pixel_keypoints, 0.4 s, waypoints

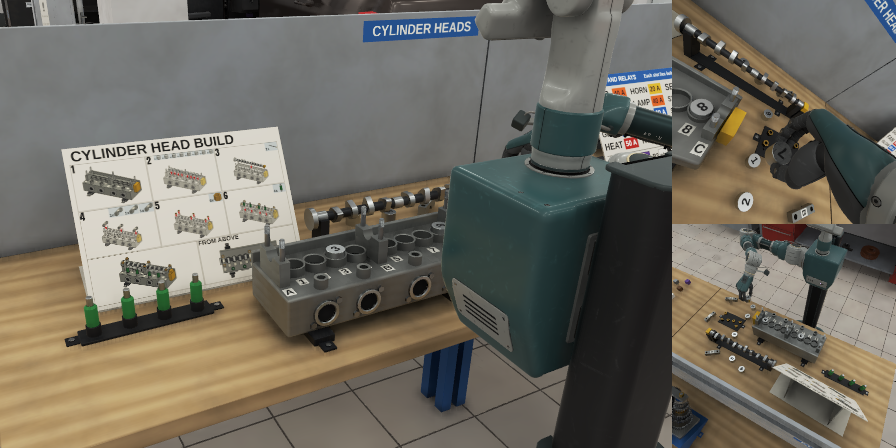R 356 -69 1264, -3 91 42, -37 -40 84, 27, tips 15 25 124, 24 67 126, 5 66 125, -10 43 56, -22 41 51. Base. Camera 640, 3 -91 -42

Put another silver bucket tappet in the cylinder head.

R611335453609432460598423450t503526492i498486496m500490496r500499500l500500500 B500500500
